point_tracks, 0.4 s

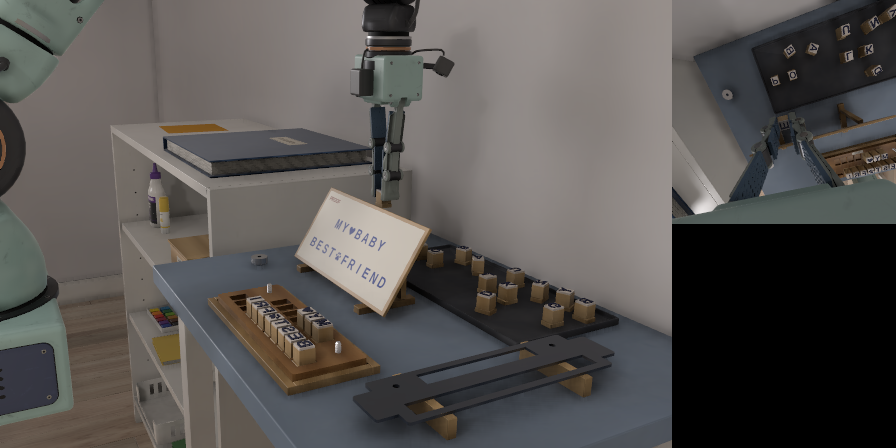R 71 -58 989, 0 96 27, 42 24 -88, 17. Base. Camera 333, 0 -96 -26
0: (386.2, 99.4, 0.957)
1: (378.2, 180.7, 1.005)
2: (390.5, 185.6, 0.972)
base: (0.000, 0.000, 0.000)

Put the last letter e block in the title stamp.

0: (350.2, 70.2, 0.888)
1: (340.0, 160.0, 0.928)
2: (357.9, 162.4, 0.912)
